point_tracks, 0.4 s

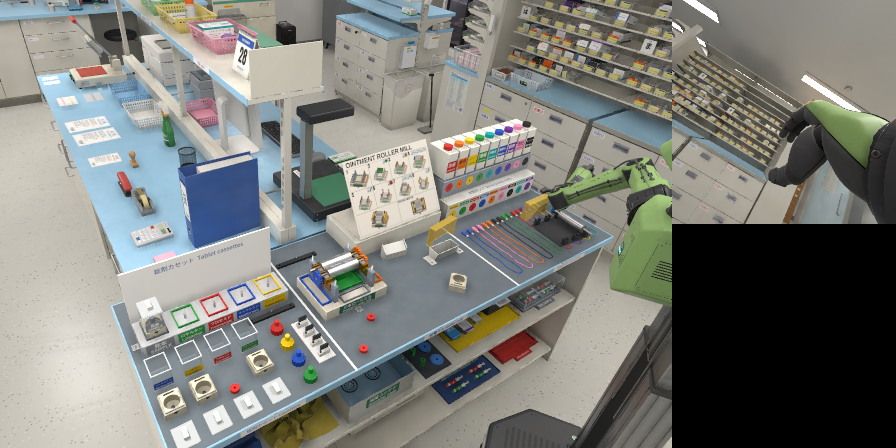R 1012 -183 1985, 66 5 75, 39 -88 -28, 52, tips 15 13 125, 23 81 125, 6 81 125, -10 40 66. Base. Camera 1209, 5 -81 -58
0: (574.5, 174.4, 1.895)
1: (578.4, 186.1, 1.995)
2: (587.8, 170.1, 1.975)
3: (0.015, 0.013, 0.125)
4: (0.023, 0.081, 0.125)
5: (0.006, 0.081, 0.125)
6: (-0.010, 0.040, 0.066)
base: (0.000, 0.000, 0.000)

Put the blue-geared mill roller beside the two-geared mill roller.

0: (574.1, 174.2, 1.895)
1: (578.0, 186.0, 1.995)
2: (587.4, 169.8, 1.975)
6: (-0.010, 0.040, 0.065)
base: (-0.011, 0.001, -0.101)
